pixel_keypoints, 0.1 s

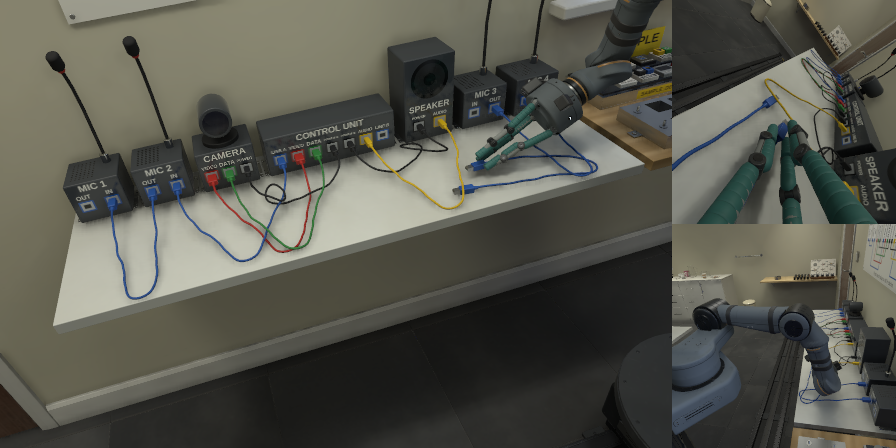R 308 -137 1058, -79 60 13, -52 -55 -65, 19. Base. Camera 1389, -11 -77 -63

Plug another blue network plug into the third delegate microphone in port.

R707323495660382496655368503
